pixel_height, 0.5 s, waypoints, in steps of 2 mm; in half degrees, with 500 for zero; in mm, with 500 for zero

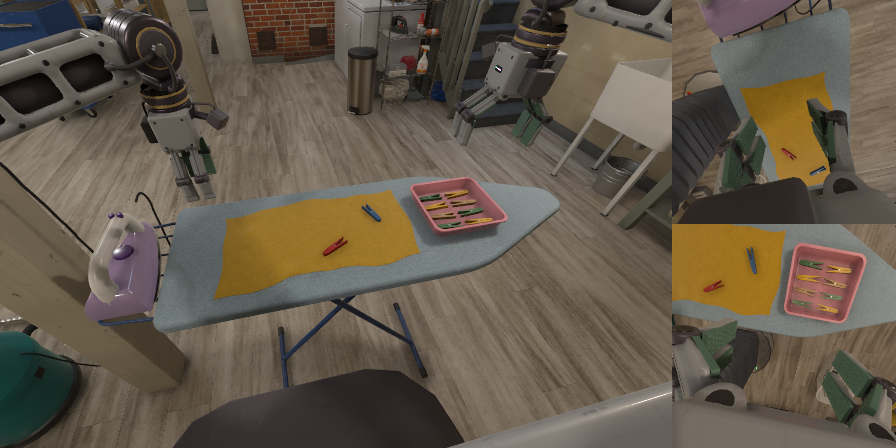R 281 267 482, -6 100 0, 99 6 10, 112. L -262 338 455, 0 100 1, -26 -1 96, 69. Camera 1447, 0 71 70, 100 0 0

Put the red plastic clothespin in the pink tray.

R475147582488559534501 L200179555
